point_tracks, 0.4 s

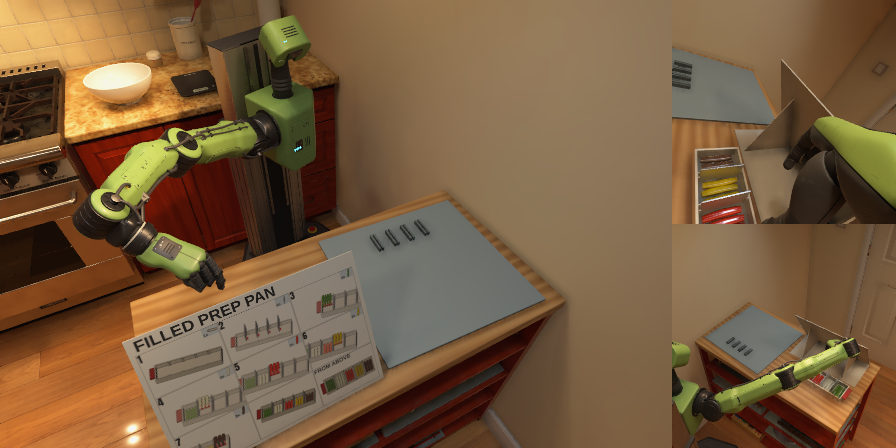R -265 115 779, 13 66 74, 96 12 -27, 40, tips 15 9 124, 15 84 125, 6 43 74, -10 40 66. Base. Camera 830, -1 -72 -69
0: (177.0, 242.7, 0.690)
1: (189.7, 278.0, 0.787)
2: (215.5, 282.8, 0.771)
3: (0.015, 0.009, 0.124)
4: (0.015, 0.084, 0.125)
5: (0.006, 0.043, 0.074)
6: (-0.010, 0.040, 0.066)
base: (0.000, 0.000, 0.000)

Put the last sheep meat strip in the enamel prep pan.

done
